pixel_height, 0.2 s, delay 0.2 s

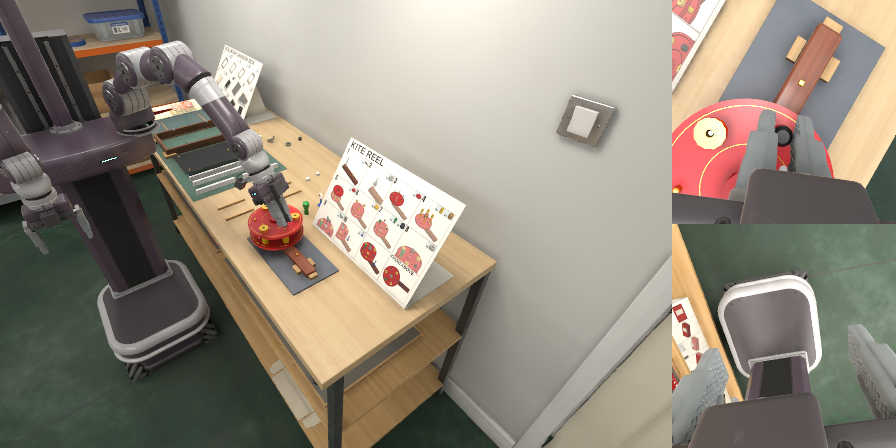R -716 656 725, 0 100 0, -80 0 -60, 94. L -140 634 787, 38 89 -25, -55 0 -83, 15. Base. Camera 755, 0 64 77, 100 0 0

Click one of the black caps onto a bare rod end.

R066239100 L283223106500500500485
